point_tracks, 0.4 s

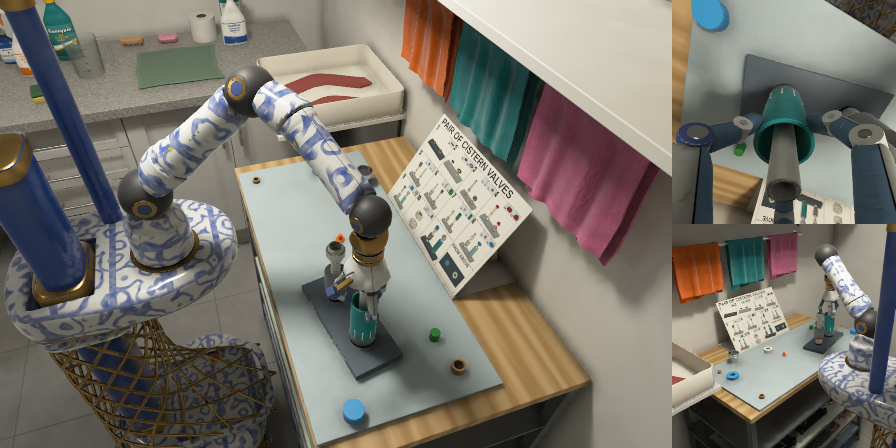R 60 168 1003, 0 72 69, -21 -68 71, 50, tips 0 -32 145, 28 17 145, -29 17 145. Base. Camera 1815, 0 -72 -70
0: (366.1, 265.3, 0.920)
1: (367.9, 316.8, 0.978)
2: (359.3, 290.3, 1.027)
3: (0.000, -0.032, 0.145)
4: (0.028, 0.017, 0.145)
5: (-0.029, 0.017, 0.145)
base: (0.000, 0.000, 0.000)

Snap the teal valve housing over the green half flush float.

0: (366.2, 264.4, 0.918)
1: (367.2, 313.5, 0.981)
2: (360.2, 291.9, 1.021)
3: (0.000, -0.032, 0.144)
4: (0.027, 0.017, 0.145)
5: (-0.028, 0.017, 0.146)
